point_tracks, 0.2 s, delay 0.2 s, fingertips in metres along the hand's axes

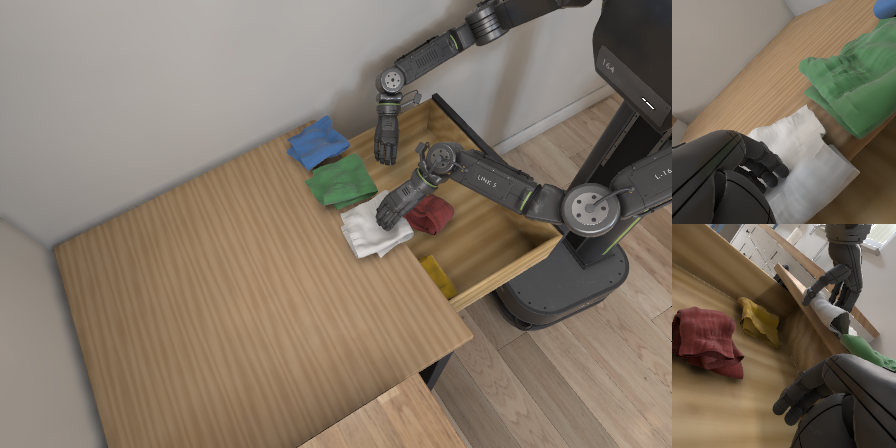R 155 -188 1284, 6 68 73, -11 73 -67, 29, tips 13 19 105, 18 60 106, 3 60 105, -10 61 102, -23 62 92. L 141 -24 1114, -1 53 85, 90 -36 23, 60, tips 12 -3 105, 17 -76 105, 3 -76 105, -11 -76 102, -23 -77 91. Base. Camera 1802, -9 -48 -87
0: (391.6, 119.5, 1.196)
1: (390.7, 150.3, 1.300)
2: (390.1, 161.4, 1.267)
3 thumb: (0.013, 0.019, 0.105)
4 index: (0.018, 0.060, 0.106)
5 middle: (0.003, 0.060, 0.105)
6 ring: (-0.010, 0.061, 0.102)
7 little: (-0.023, 0.062, 0.092)
10: (399.8, 183.4, 1.012)
11: (407.7, 207.2, 1.123)
12: (378.7, 219.0, 1.104)
13 thumb: (0.012, -0.003, 0.105)
14 index: (0.017, -0.076, 0.105)
15 middle: (0.003, -0.076, 0.105)
16 ring: (-0.011, -0.076, 0.102)
17 little: (-0.023, -0.077, 0.091)
base: (0.000, 0.000, 0.000)

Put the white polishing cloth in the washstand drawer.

0: (391.6, 119.5, 1.196)
1: (390.6, 150.3, 1.300)
2: (390.0, 161.4, 1.267)
10: (410.9, 177.5, 1.013)
11: (408.3, 207.0, 1.124)
12: (379.0, 214.9, 1.088)
13 thumb: (0.012, 0.000, 0.105)
14 index: (0.017, -0.078, 0.105)
15 middle: (0.003, -0.079, 0.106)
16 ring: (-0.011, -0.079, 0.102)
17 little: (-0.023, -0.080, 0.090)
